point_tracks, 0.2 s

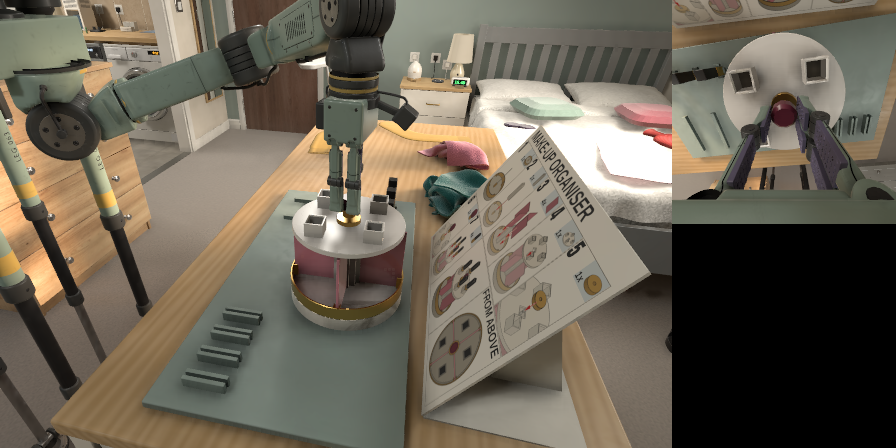R 20 -43 566, -1 85 53, -33 49 -80, 30. Base. Camera 458, 1 -85 -52
0: (351.5, 113.8, 0.503)
1: (353.4, 187.2, 0.586)
2: (343.3, 201.7, 0.546)
base: (0.000, 0.000, 0.000)

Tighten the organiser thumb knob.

0: (351.4, 113.8, 0.503)
1: (352.2, 191.5, 0.574)
2: (344.8, 196.9, 0.558)
